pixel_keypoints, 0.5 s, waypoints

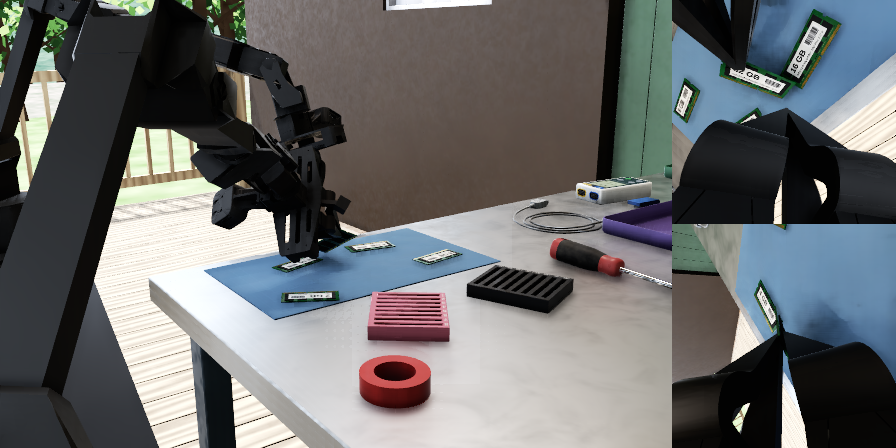R -4 12 965, 42 43 80, 0 88 -47, 3. L -35 -22 1015, 26 96 5, -81 19 55, 0. Camera 313, -2 -96 -26

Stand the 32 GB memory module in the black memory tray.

R454426493496481493495498495 L452344501468468501479464501
